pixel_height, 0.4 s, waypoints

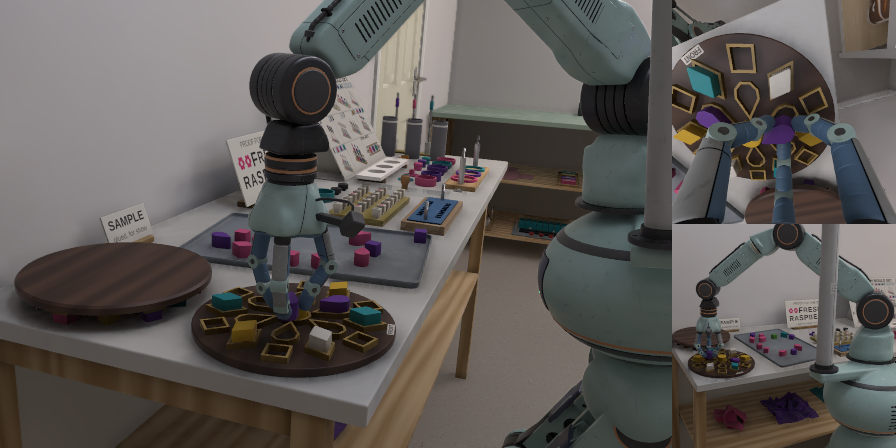R -42 303 719, 1 100 1, -92 1 -39, 23, tips 0 -20 146, 16 9 146, -17 10 146. Base. Camera 365, 1 27 96, 100 -5 0

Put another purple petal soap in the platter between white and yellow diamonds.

R285302061499501500485t500505498i494496497m505496498 B500500500
